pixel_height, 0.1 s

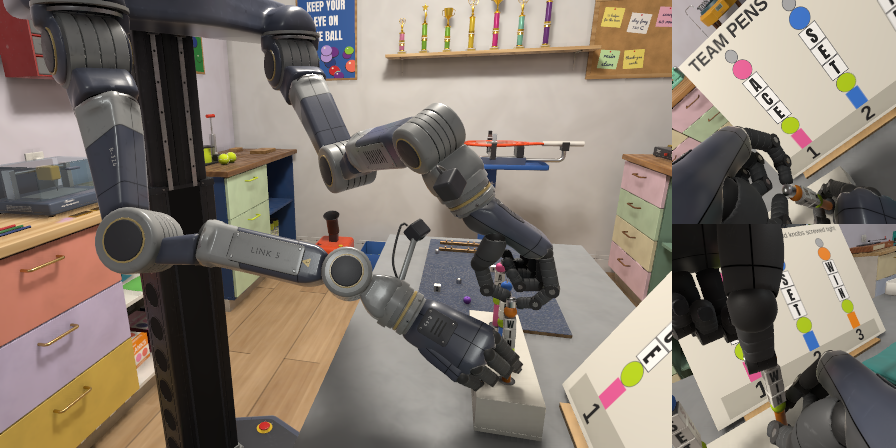R 217 334 492, 71 66 24, 43 -14 -89, 0, tips 16 36 124, 16 56 125, 7 45 64, -10 43 56, -22 42 51. L 219 255 498, 0 100 0, -97 0 25, 0, tips 12 -37 106, 24 -56 109, 6 -45 79, -10 -41 70, -22 -40 62. Base. Camera 412, 0 28 96, 100 2 0

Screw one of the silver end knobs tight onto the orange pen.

R505362078t501506498i501492497m500500500r500500500l500500500 L510305157500500500501t498500499i502502498m500500500r500500500l500500500 B500500500
